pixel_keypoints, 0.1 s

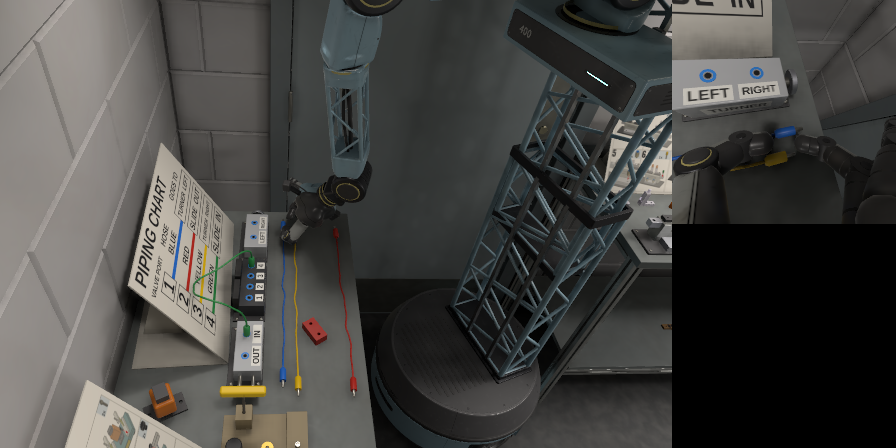R -131 -1 1345, -60 37 71, 20 -79 58, 24, tips 0 -25 158, 30 125 157, 0 23 160, -30 125 157. Camera 955, 9 -72 -68

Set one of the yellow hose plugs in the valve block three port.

R476477506448514504453491508t500500500m500500500r500500501
